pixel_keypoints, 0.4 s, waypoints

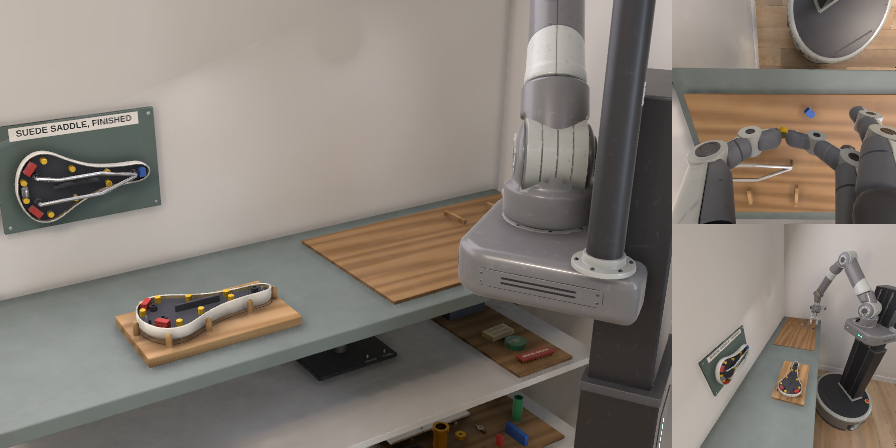R 461 -21 1958, 1 93 37, -88 18 -45, 4, tips 0 -15 158, 30 94 176, 0 12 160, -30 95 176. Base. Camera 803, -1 -93 -37

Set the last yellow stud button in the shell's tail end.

R654424468654500468649503469t500506496i500500500m500491495r500501500 B500500500
